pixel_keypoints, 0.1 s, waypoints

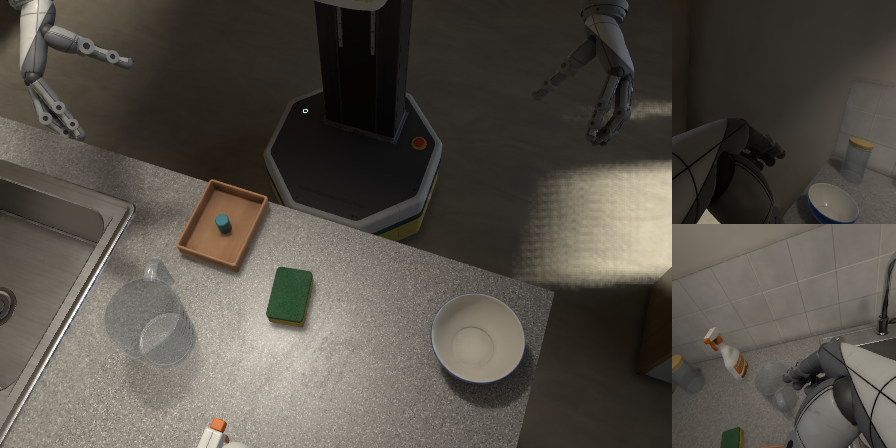R -333 -181 924, 74 52 42, -53 84 -12, 104, tips 9 -10 133, 25 112 135, 7 113 135, -11 113 131. L 345 -169 982, -53 77 36, -50 -63 60, 104, tips 9 10 133, 25 -112 135, 6 -113 135, -11 -113 131. Camera 1092, -5 -45 -89

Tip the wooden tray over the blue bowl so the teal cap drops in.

hold
